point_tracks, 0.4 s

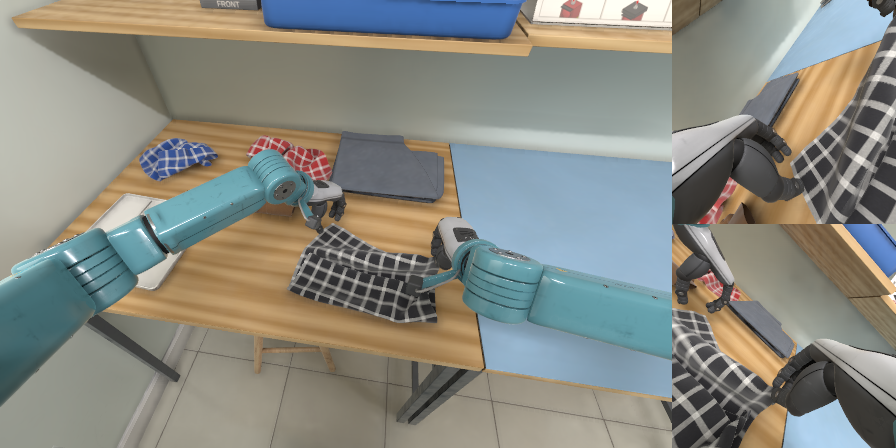R 190 59 555, 4 45 89, 15 -88 44, 0, tips 16 41 122, 22 56 125, 4 55 124. L -18 -5 684, 2 64 76, -65 59 -48, 36, tips 15 -21 125, 21 -72 126, 4 -72 125. Base. Head 9 49. Camera 1332, 0 -66 -75
0: (459.6, 226.4, 0.448)
1: (438.1, 260.4, 0.551)
2: (438.1, 250.3, 0.560)
3: (0.016, 0.041, 0.122)
4: (0.022, 0.056, 0.125)
5: (0.004, 0.055, 0.124)
10: (324.6, 180.9, 0.592)
11: (318.6, 228.1, 0.670)
12: (335.0, 213.6, 0.697)
13: (0.015, -0.021, 0.125)
14: (0.021, -0.072, 0.126)
15: (0.004, -0.072, 0.125)
base: (0.000, 0.000, 0.000)
head: (0.151, 0.851)

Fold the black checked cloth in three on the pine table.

0: (459.8, 226.2, 0.448)
1: (438.3, 260.3, 0.551)
2: (438.2, 250.1, 0.560)
3: (0.017, 0.054, 0.117)
4: (0.021, 0.045, 0.120)
5: (0.005, 0.052, 0.123)
10: (325.0, 184.0, 0.598)
11: (318.6, 230.2, 0.676)
12: (334.9, 215.9, 0.703)
